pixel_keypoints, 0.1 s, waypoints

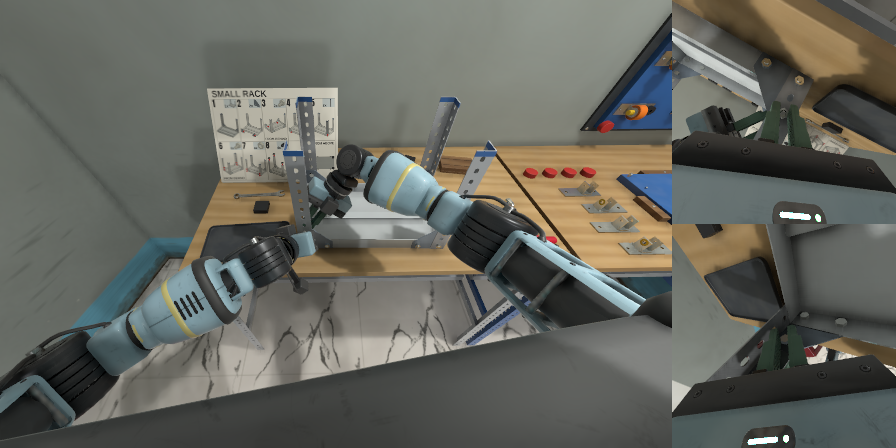R -76 2 658, -59 68 43, 80 40 45, 12. L -82 34 635, 20 -15 97, -95 20 23, 12. Base. Head -10 49. Camera 576, 0 -66 -75

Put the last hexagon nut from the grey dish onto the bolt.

R497451501467498502474503494 L456534499463518499471517507 B501500500 E499500
